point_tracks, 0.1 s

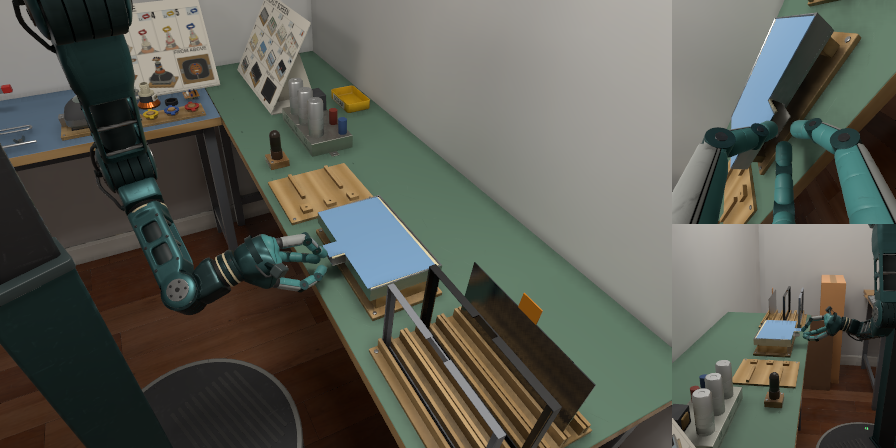R -36 70 845, 85 4 53, -33 81 48, 16, tips 0 -17 152, 15 8 152, -14 8 152. Base. Camera 643, -1 -77 -64
0: (256.7, 260.2, 0.781)
1: (319.3, 252.2, 0.836)
2: (313.3, 267.0, 0.853)
3: (0.000, -0.017, 0.152)
4: (0.015, 0.008, 0.152)
5: (-0.014, 0.008, 0.152)
base: (0.000, 0.000, 0.000)

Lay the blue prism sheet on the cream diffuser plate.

0: (259.5, 259.5, 0.783)
1: (321.9, 251.4, 0.837)
2: (315.7, 266.5, 0.855)
4: (0.015, 0.009, 0.152)
5: (-0.014, 0.009, 0.153)
